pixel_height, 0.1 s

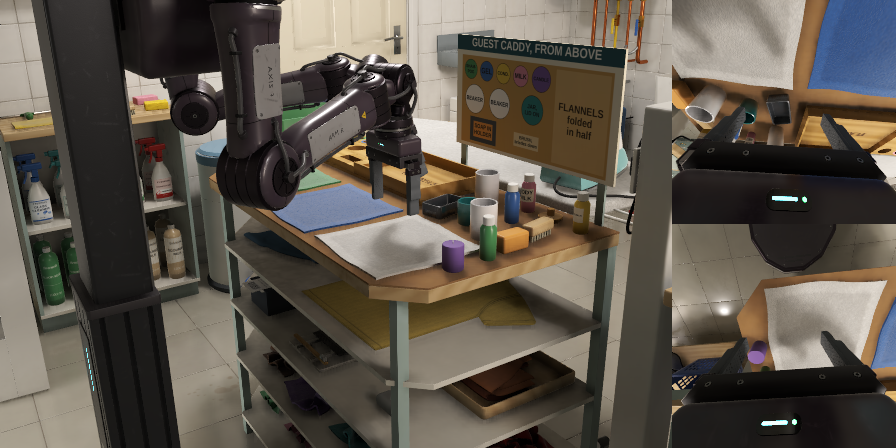R 89 399 1216, 1 100 0, -48 0 88, 105. L 130 399 1458, 32 93 17, -49 0 87, 110. Base. Camera 528, -1 34 94, 100 4 0

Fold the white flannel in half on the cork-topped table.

R406197127502500497484 L406166121499500503479 B500500500
